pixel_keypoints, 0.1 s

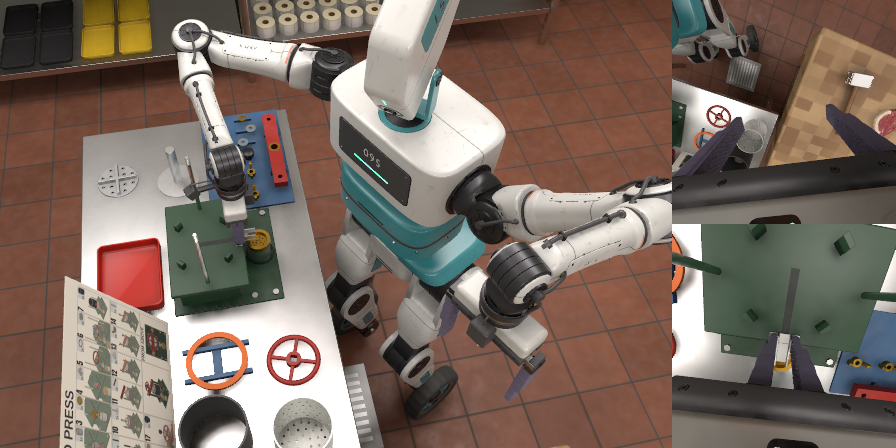R -228 22 1582, -2 57 82, -21 -80 56, 21. L 222 209 1043, -2 57 82, 64 63 -43, 128. Base. Camera 1409, 1 -57 -82

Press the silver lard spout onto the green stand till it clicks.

R398469503404523505402506502 L655648499676752499606650499 B500500500
